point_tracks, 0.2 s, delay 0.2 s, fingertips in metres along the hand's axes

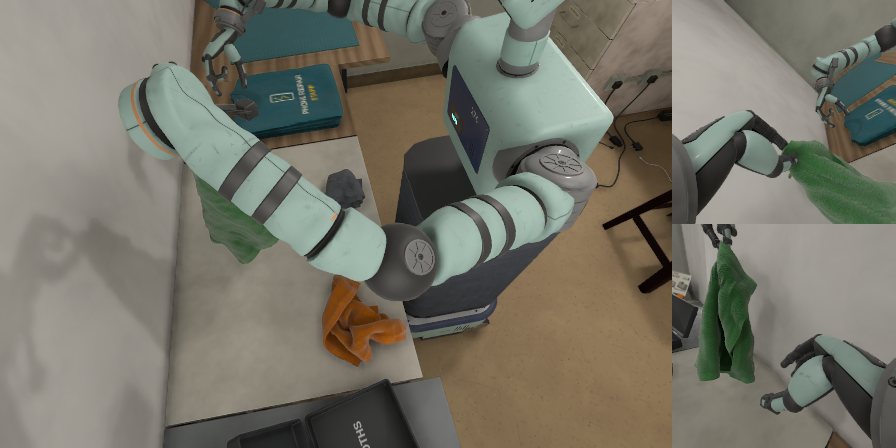R -227 -295 767, 28 87 41, -82 43 -37, 29, tips 12 11 105, 13 68 106, 5 36 62. L -224 -174 533, -16 15 98, 47 88 -6, 0, tips 13 -32 103, 14 -45 104, 6 -38 53. Base. Camera 1648, -5 -51 -86
0: (206.0, 25.1, 0.718)
1: (240.2, 82.9, 0.776)
2: (219.0, 89.5, 0.758)
3 thumb: (0.012, 0.011, 0.105)
4 index: (0.013, 0.068, 0.106)
5 middle: (0.005, 0.036, 0.062)
10: (159.3, 59.0, 0.415)
11: (188.0, 112.8, 0.532)
12: (182.1, 101.2, 0.533)
13 thumb: (0.013, -0.032, 0.103)
14 index: (0.014, -0.045, 0.104)
15 middle: (0.006, -0.038, 0.053)
base: (0.000, 0.000, 0.000)

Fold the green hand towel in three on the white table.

0: (206.1, 25.0, 0.718)
1: (240.3, 82.8, 0.776)
2: (218.9, 89.5, 0.758)
10: (159.3, 58.8, 0.415)
11: (188.0, 112.8, 0.532)
12: (182.0, 100.9, 0.533)
13 thumb: (0.014, -0.043, 0.099)
14 index: (0.016, -0.035, 0.100)
